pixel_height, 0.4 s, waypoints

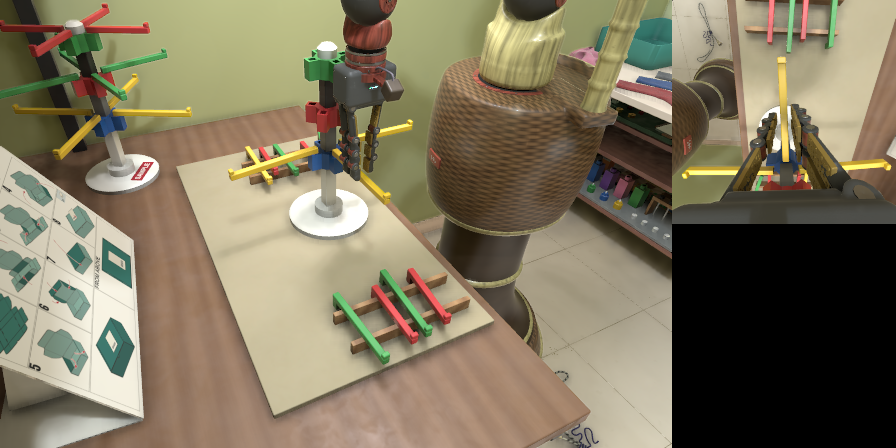R 45 429 715, -1 100 -1, -86 -1 -50, 22. Base. Camera 634, 0 62 78, 100 0 0

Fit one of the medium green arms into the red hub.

R357162230500501500495 B500500500
